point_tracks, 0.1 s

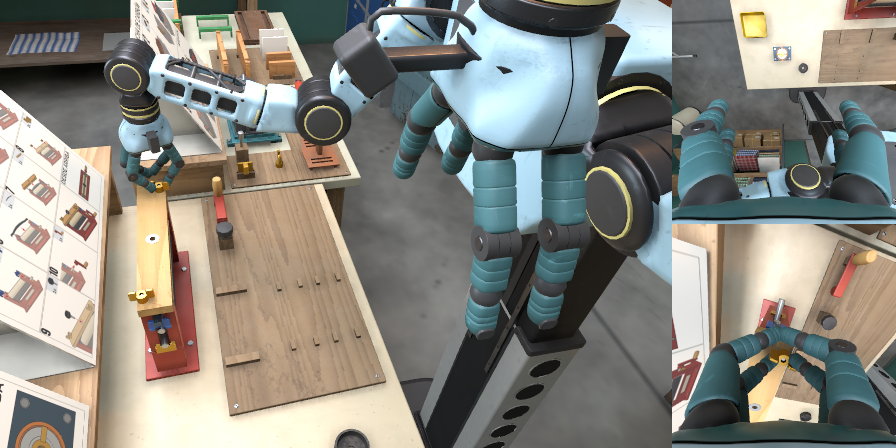R -331 -85 954, -7 71 70, 84 -33 43, 0, tips 18 -7 125, 19 2 123, -19 13 130, -19 -14 130. L 81 0 323, -7 72 69, -22 -69 69, 112, tips 19 66 131, 19 -66 131, -19 -66 131, -19 66 131. Base. Camera 1636, 7 -72 -69
0: (142.6, 121.4, 0.871)
1: (149.2, 178.5, 0.950)
2: (160.0, 175.4, 0.959)
3: (0.018, -0.007, 0.125)
4: (0.019, 0.002, 0.123)
5: (-0.019, 0.013, 0.130)
6: (-0.019, -0.014, 0.130)
10: (529.0, 36.6, 0.240)
11: (429.0, 159.0, 0.368)
12: (513.8, 308.1, 0.277)
13: (0.019, 0.066, 0.131)
14: (0.019, -0.066, 0.131)
15: (-0.019, -0.066, 0.131)
16: (-0.019, 0.066, 0.131)
base: (0.000, 0.000, 0.000)

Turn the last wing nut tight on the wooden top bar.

0: (142.9, 121.0, 0.871)
1: (140.5, 180.7, 0.943)
2: (169.1, 172.7, 0.965)
3: (0.018, -0.027, 0.131)
4: (0.019, 0.027, 0.131)
5: (-0.019, 0.022, 0.131)
6: (-0.019, -0.022, 0.131)
10: (530.5, 36.3, 0.240)
11: (429.8, 158.8, 0.368)
12: (514.8, 307.8, 0.278)
